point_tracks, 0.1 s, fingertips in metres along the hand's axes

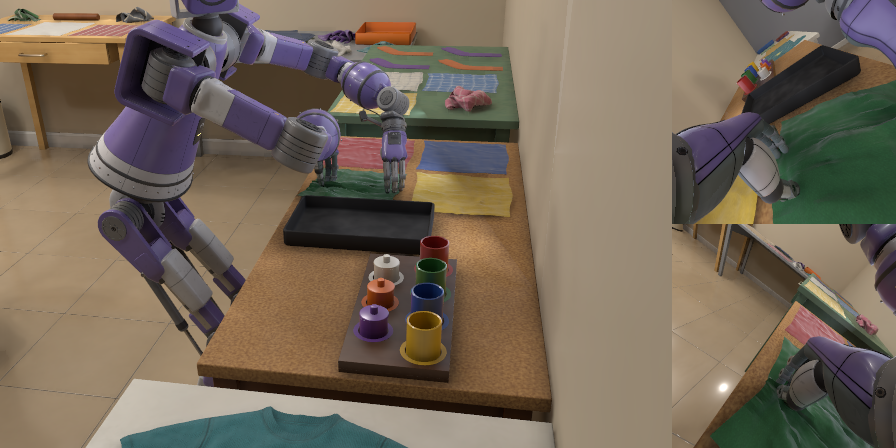R -37 -113 1891, 3 89 46, 19 -45 87, 0, tips 16 46 122, 22 57 125, 4 54 124, -12 52 122. L 141 -106 1847, 2 92 40, 1 -40 92, 45, tips 15 -17 124, 21 -77 125, 4 -77 125, -13 -76 122. Base. Camera 1541, -2 -90 -44
0: (319.4, 139.4, 1.836)
1: (320.5, 182.7, 1.882)
2: (322.0, 179.8, 1.900)
3 thumb: (0.016, 0.046, 0.122)
4 index: (0.022, 0.057, 0.125)
5 middle: (0.004, 0.054, 0.124)
6 ring: (-0.012, 0.052, 0.122)
10: (388.7, 139.2, 1.799)
11: (387.6, 178.9, 1.876)
12: (389.1, 187.3, 1.817)
13 thumb: (0.015, -0.017, 0.124)
14 index: (0.021, -0.077, 0.125)
15 middle: (0.004, -0.077, 0.125)
16 ring: (-0.013, -0.076, 0.122)
base: (0.000, 0.000, 0.000)

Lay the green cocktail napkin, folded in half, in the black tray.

0: (319.3, 140.3, 1.837)
1: (320.3, 183.6, 1.883)
2: (321.8, 180.6, 1.901)
3 thumb: (0.018, 0.067, 0.111)
4 index: (0.020, 0.039, 0.118)
5 middle: (0.005, 0.049, 0.121)
10: (388.3, 139.5, 1.797)
11: (387.1, 178.9, 1.876)
12: (388.7, 187.8, 1.814)
13 thumb: (0.015, -0.016, 0.124)
14 index: (0.021, -0.078, 0.125)
15 middle: (0.004, -0.078, 0.125)
16 ring: (-0.013, -0.079, 0.121)
